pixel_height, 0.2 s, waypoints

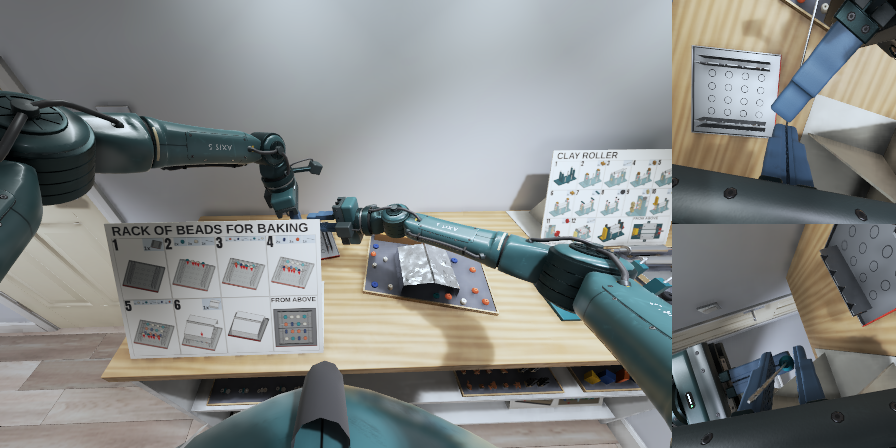R -56 403 474, -92 27 30, 24 96 -13, 21. L -95 405 467, 21 98 3, 12 1 -99, 0. Base. Camera 573, 0 65 76, 100 0 0

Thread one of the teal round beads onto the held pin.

R313221170500500500509 L298223168500500500499 B500500500
